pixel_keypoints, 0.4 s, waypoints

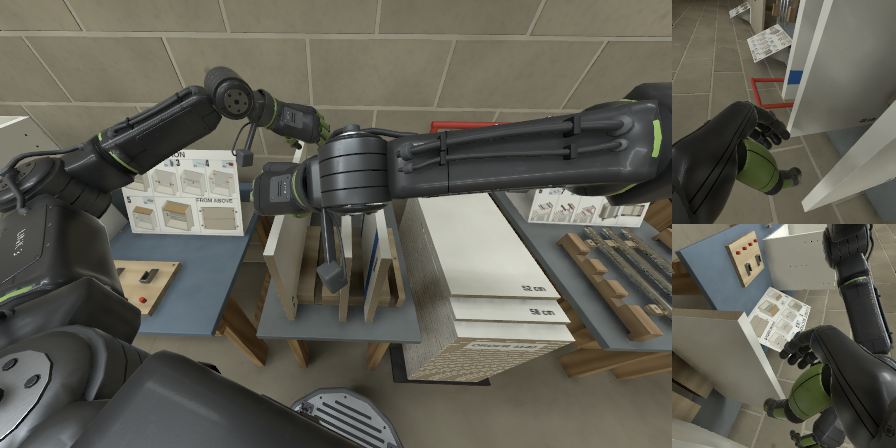R -80 -32 408, 3 1 100, -100 -4 3, 56, tips 15 11 124, 21 82 125, 4 82 126, -13 83 121, -28 85 109. L -68 -197 568, 4 2 100, -100 -5 4, 40, tips 15 -20 125, 21 -74 125, 4 -75 125, -12 -75 122, -27 -77 110. Base. Head 21 46. Camera 633, 0 -70 -72

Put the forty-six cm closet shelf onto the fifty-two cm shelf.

R434461500478473500434471500t500500500i499500500m500500500r500500500l501499500 L463351501463382500483384501t500500500i500500500m500499500r500500500l500500500 B493523500
